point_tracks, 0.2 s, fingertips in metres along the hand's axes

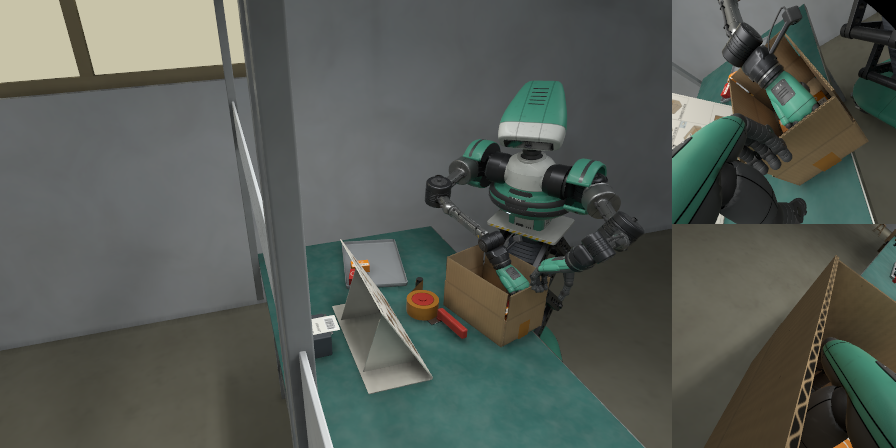R 590 255 1556, 15 86 50, 50 37 -78, 40, tips 15 18 124, 21 73 125, 4 73 125, -12 73 122, -27 70 110. L 608 189 1349, 4 89 45, 51 37 -78, 40, tips 15 -19 124, 21 -74 126, 4 -74 125, -12 -75 121, -27 -77 110. Base. Camera 1021, -5 -89 -45
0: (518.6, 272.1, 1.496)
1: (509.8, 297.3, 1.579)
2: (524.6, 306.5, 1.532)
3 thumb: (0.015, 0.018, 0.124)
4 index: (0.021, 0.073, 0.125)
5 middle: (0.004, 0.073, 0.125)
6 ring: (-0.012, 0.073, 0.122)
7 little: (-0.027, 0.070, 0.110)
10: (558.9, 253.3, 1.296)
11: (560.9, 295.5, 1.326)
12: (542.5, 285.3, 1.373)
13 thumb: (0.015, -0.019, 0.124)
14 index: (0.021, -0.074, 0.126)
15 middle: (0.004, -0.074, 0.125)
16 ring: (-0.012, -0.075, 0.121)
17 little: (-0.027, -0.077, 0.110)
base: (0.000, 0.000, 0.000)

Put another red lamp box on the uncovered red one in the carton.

0: (518.6, 272.2, 1.496)
1: (511.5, 298.5, 1.573)
2: (522.6, 305.5, 1.538)
3 thumb: (0.015, 0.026, 0.123)
4 index: (0.021, 0.069, 0.125)
5 middle: (0.004, 0.071, 0.124)
6 ring: (-0.012, 0.071, 0.122)
10: (558.8, 253.5, 1.296)
11: (560.9, 295.7, 1.326)
12: (542.4, 285.4, 1.373)
13 thumb: (0.015, -0.020, 0.124)
14 index: (0.021, -0.075, 0.126)
15 middle: (0.004, -0.075, 0.125)
